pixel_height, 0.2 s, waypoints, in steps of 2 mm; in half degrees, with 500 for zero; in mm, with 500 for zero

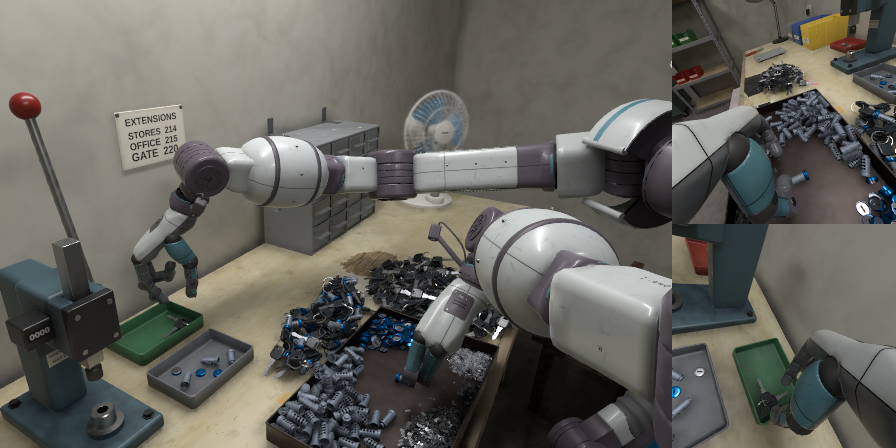R -300 458 759, 21 98 4, -97 21 -12, 19, tips 21 31 153, 23 85 155, 9 54 93. L 144 494 590, -22 96 15, 47 -3 88, 17, tips 24 -32 133, 26 -84 135, 8 -54 93. Camera 1290, 1 38 93, 100 -3 0

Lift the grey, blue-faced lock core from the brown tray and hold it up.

R175291416t500499500i500500500m500500500 L416370398500500500501t500501500i500500500m500501501
